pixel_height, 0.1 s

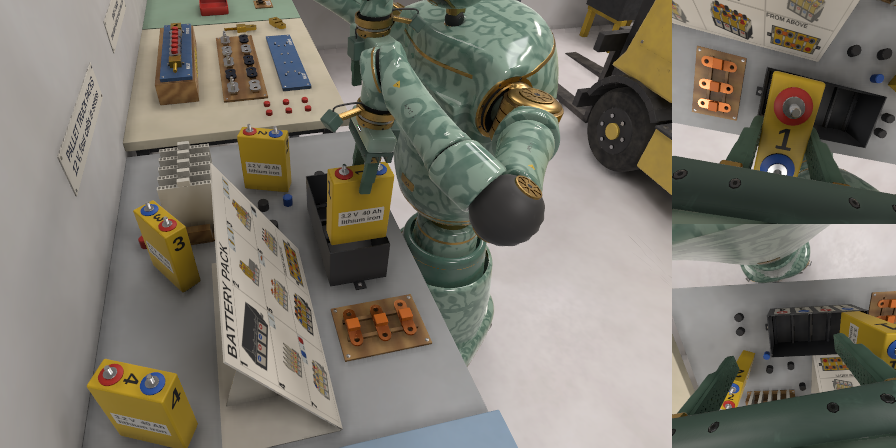R 71 450 881, 0 100 0, 40 0 -92, 110. L 51 529 699, -14 99 -1, -24 -3 97, 46. Base. Camera 772, 1 68 74, 100 -1 0

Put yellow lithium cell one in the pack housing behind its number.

R368091322 L360192209499500499490 B500500500
